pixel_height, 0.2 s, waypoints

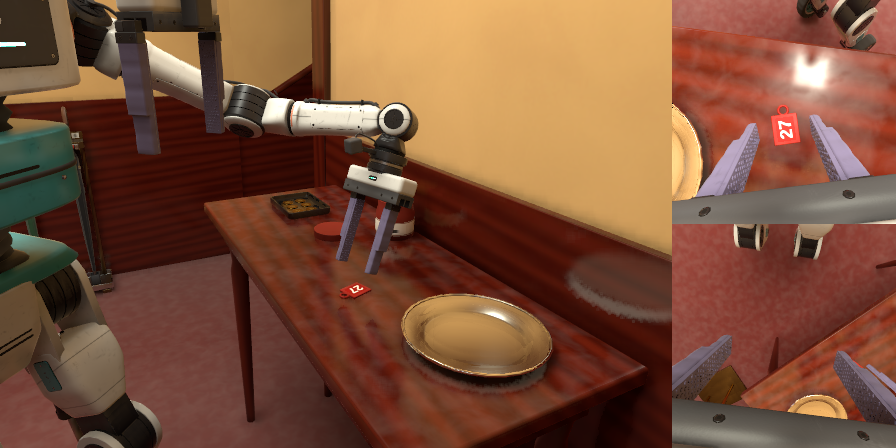R -189 116 625, 0 100 0, 33 0 94, 128. L 39 387 827, -28 93 -25, -68 0 73, 64. Camera 448, 0 36 93, 100 0 0

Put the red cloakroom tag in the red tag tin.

L355277027500501499500
